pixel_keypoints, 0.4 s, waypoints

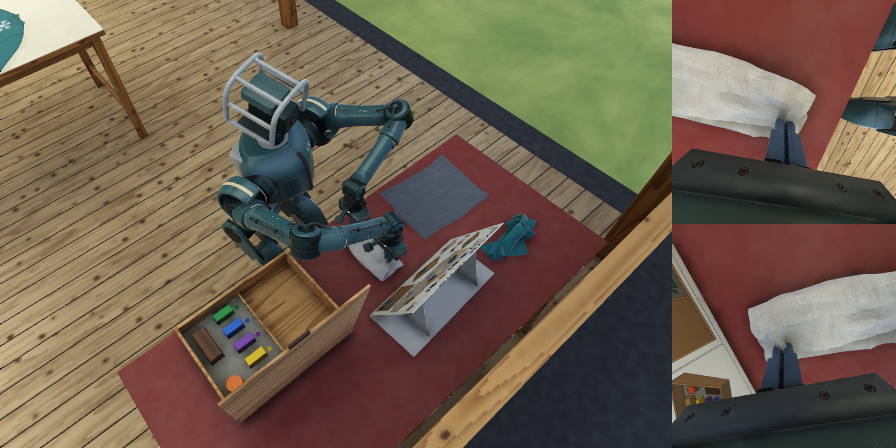R 180 116 1656, 4 56 83, -64 -63 45, 2. L 65 5 1736, 3 57 82, -64 -62 45, 2. Base. Camera 1485, -3 -57 -82

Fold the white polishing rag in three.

R556522515555551515553547512 L520473513519501511521503514 B500500500
